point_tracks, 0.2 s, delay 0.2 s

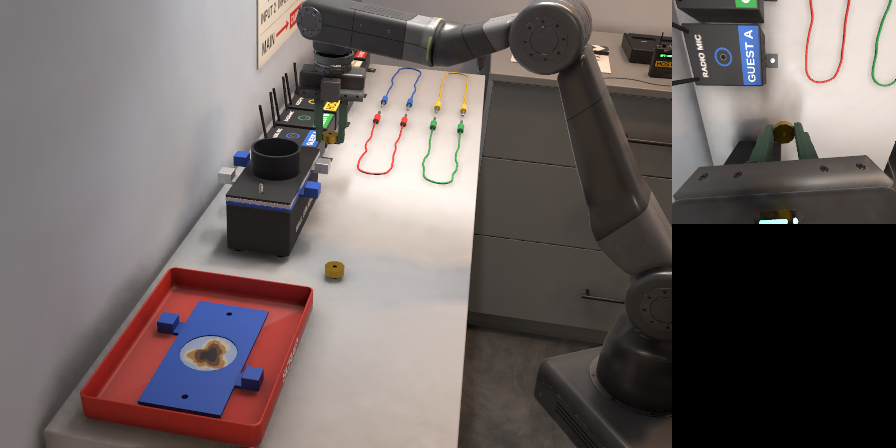R -10 -161 1396, -4 87 48, 100 8 -6, 28. Base. Camera 1483, 5 -87 -48
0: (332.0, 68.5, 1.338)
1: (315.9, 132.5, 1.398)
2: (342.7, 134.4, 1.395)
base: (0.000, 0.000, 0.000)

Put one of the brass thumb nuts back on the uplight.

0: (306.3, 48.4, 1.269)
1: (299.6, 118.8, 1.322)
2: (308.6, 116.4, 1.334)
